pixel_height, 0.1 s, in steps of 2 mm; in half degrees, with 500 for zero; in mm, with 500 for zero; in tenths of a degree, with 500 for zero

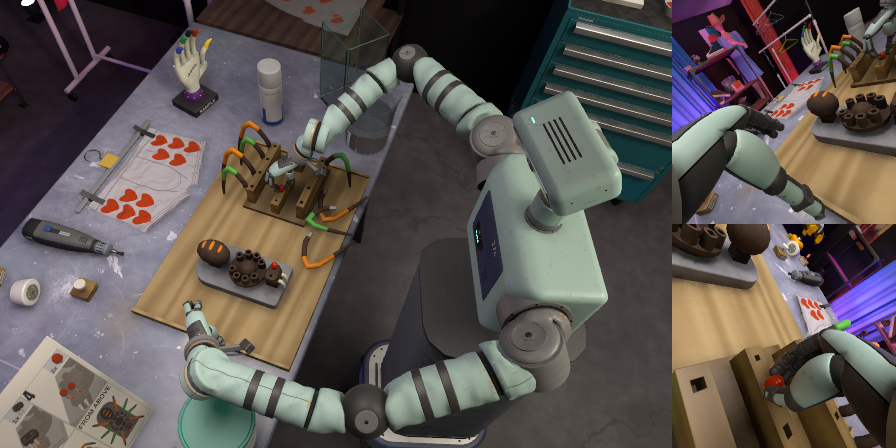R -95 1125 855, -1 100 0, -99 -1 -16, 11, tips 13 26 104, 20 49 105, 5 51 105. L -221 1047 428, 7 92 39, 60 28 -75, 81, tips 13 10 103, 18 -89 104, 3 -90 105. Base. Camera 2173, 4 83 55, 100 -5 0

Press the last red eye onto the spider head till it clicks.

R280186525500500500489t501511497i499494498m500495498 L208322563500500500500 B500500500
